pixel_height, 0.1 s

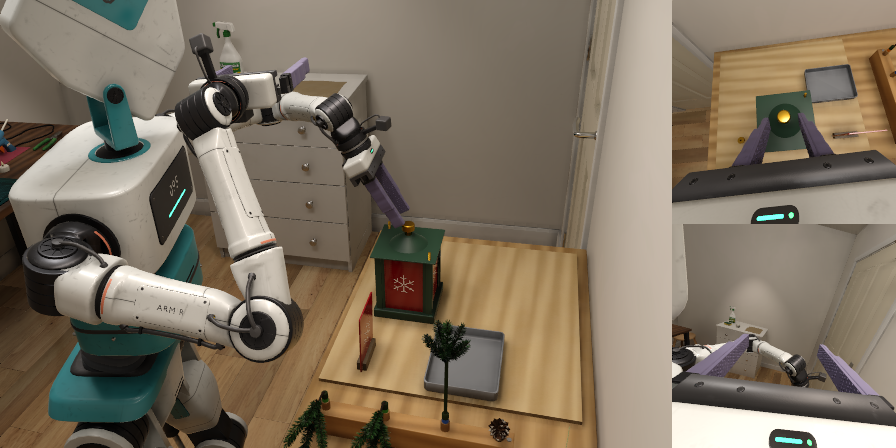R -143 319 1085, 23 7 97, 97 -9 -22, 128. L 90 680 1195, 48 87 -13, -26 0 -97, 52. Base. Camera 924, -3 50 86, 100 7 0

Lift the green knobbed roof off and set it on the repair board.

R264069605 L404221224500500500500 B500500500
